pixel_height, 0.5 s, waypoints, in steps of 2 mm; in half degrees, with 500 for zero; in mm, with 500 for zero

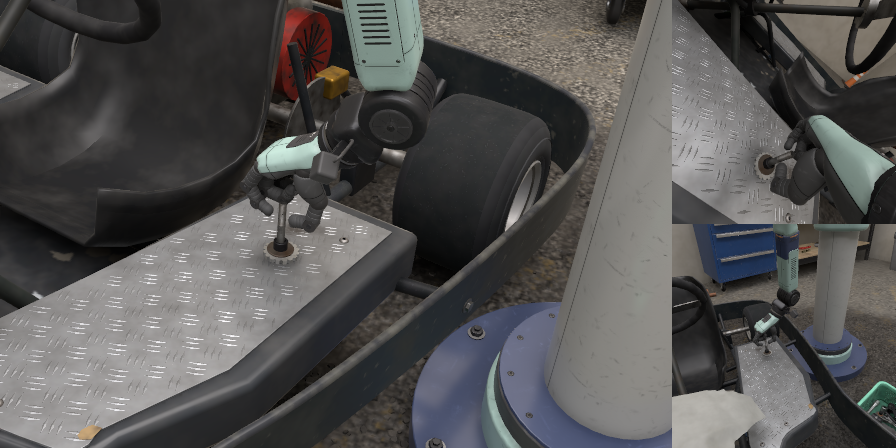R -44 642 799, -9 100 1, -88 -8 47, 11, tips 18 28 106, 17 66 108, 6 43 74, -10 40 66, -22 39 59. Camera 926, 2 63 78, 100 -3 0

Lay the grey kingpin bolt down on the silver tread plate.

R281217145505484498499t500500500i500500500m500500500r500500499l500500500
